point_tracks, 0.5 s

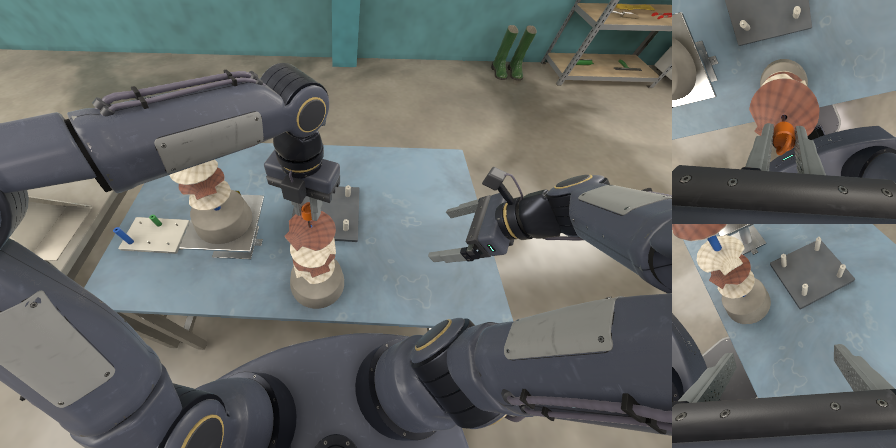R 223 20 576, -54 20 82, 48 -72 49, 110. L -53 -25 532, 0 56 83, 93 30 -20, 23. Base. Camera 770, 0 -56 -83
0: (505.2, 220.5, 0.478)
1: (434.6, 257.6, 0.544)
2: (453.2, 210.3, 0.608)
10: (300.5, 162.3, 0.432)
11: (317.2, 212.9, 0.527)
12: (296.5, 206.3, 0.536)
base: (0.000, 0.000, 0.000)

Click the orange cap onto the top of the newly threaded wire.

10: (302.3, 177.4, 0.460)
11: (315.7, 222.0, 0.556)
12: (300.5, 217.1, 0.563)
